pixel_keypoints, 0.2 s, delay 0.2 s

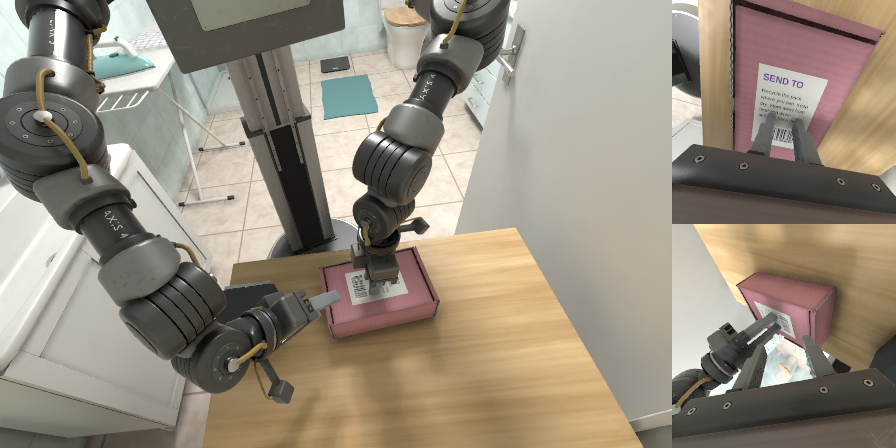R -23 143 545, 62 -8 78, -59 61 53, 50. L 73 117 631, 0 68 73, 18 72 -67, 25. Base. Camera 645, -12 -64 -76

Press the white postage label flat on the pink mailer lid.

R432655501 L538527492536600490529568497 B500500500
